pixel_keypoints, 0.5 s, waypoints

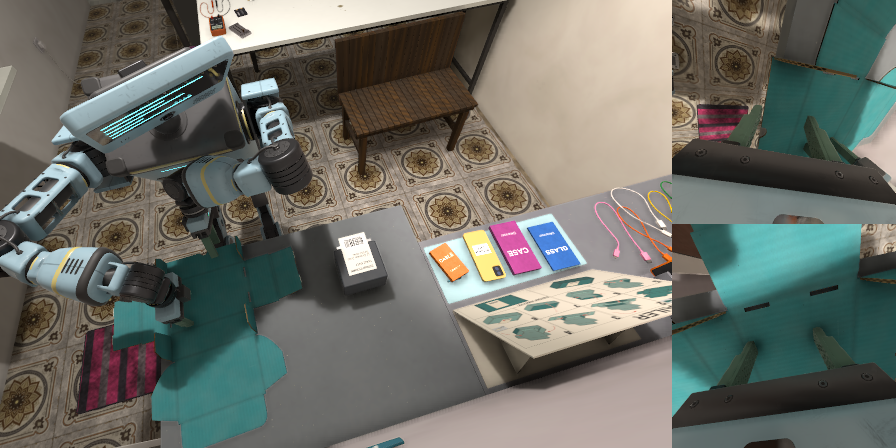R -409 230 863, 5 49 87, -30 -83 48, 78. L -358 66 925, 18 82 55, 24 51 -83, 60. Base. Camera 862, -4 -49 -87

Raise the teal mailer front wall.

R331606511355652509351597512 L361483499377546499379522499 B500500500
